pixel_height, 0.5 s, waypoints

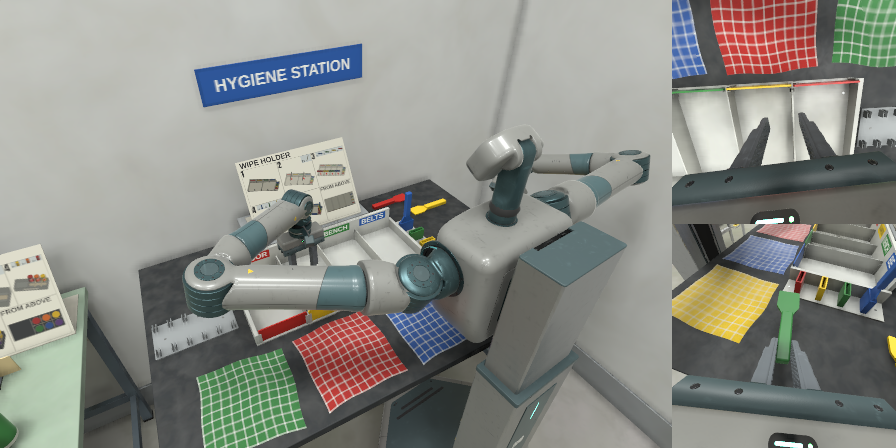R 560 908 1212, -56 67 -49, -63 4 77, 23. L -126 829 856, 0 100 0, -85 0 -52, 52. Base. Camera 982, -2 60 80, 100 4 0

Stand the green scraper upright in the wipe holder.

R476203144489543448477 L304273152 B500500500
